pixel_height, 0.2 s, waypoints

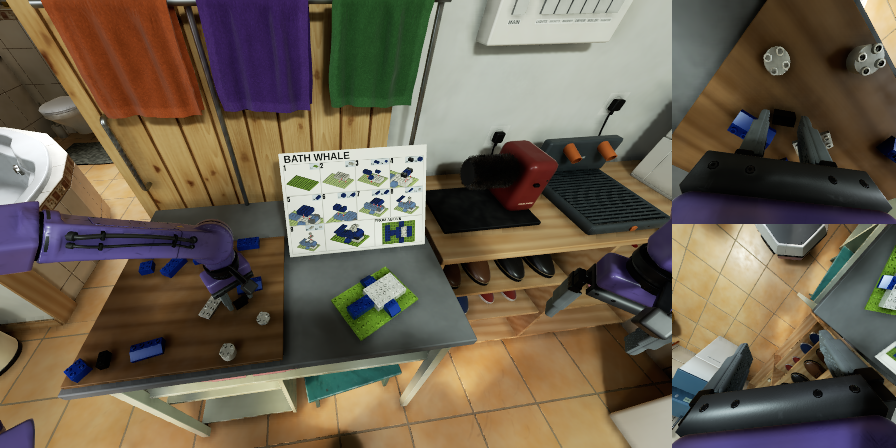R 397 403 190, 0 100 0, -82 0 57, 94. L -242 595 347, 0 100 -1, -74 -1 -67, 40. Base. Camera 640, 0 70 71, 100 0 0

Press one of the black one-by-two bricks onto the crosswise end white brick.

L239300032500500500460 B500500500
